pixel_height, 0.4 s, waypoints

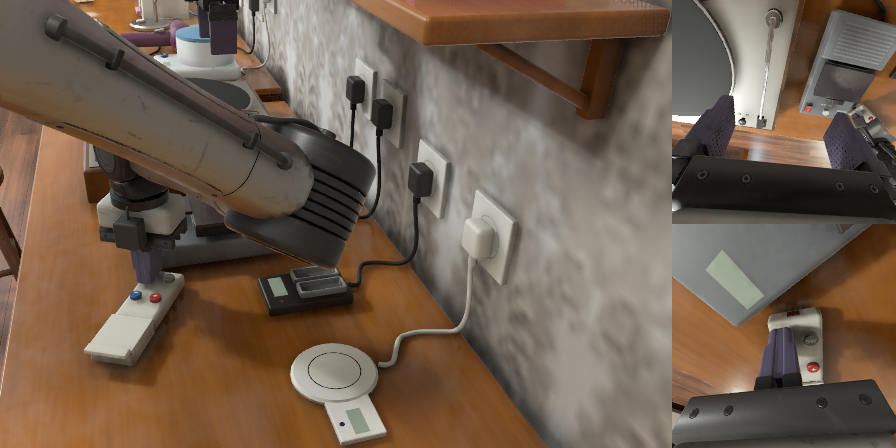R -226 483 721, 0 100 0, 99 0 -17, 0. L -174 253 1025, 0 100 0, 33 0 -94, 94. Camera 519, 2 49 87, 100 -4 0

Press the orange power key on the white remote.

R157259051 L216036266
